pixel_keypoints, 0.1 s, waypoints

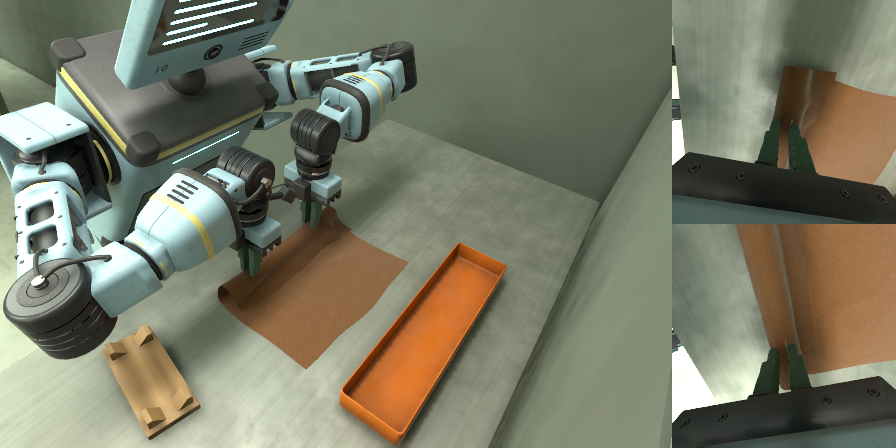R -160 78 844, -9 76 64, 81 43 -40, 13. L -54 -11 962, -8 76 65, 80 43 -41, 13. Base. Camera 667, 8 -76 -64

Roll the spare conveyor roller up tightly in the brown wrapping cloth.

R409478495406548494417558497 L474412498477487498466478498 B500500500
